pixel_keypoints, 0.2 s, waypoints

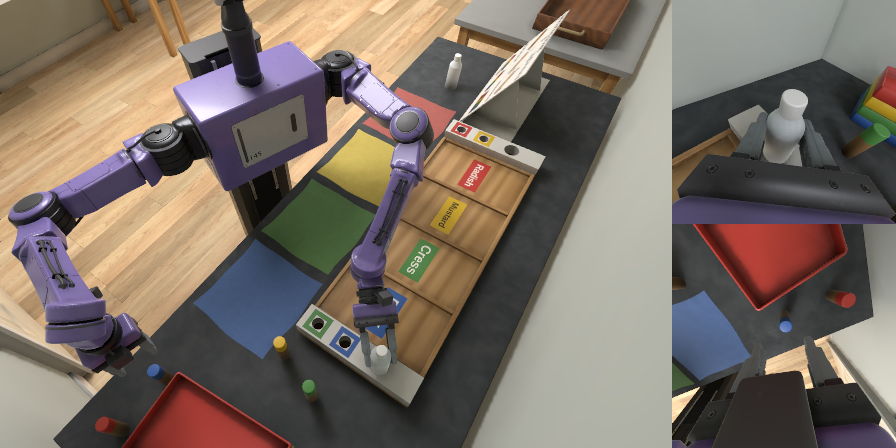R -400 266 795, 2 56 83, -76 54 -35, 56. L 97 295 874, 12 98 -16, -99 11 -5, 45. Base. Camera 1800, -3 -56 -83

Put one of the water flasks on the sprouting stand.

R270668500 L536618507531702508555698507 B500500500
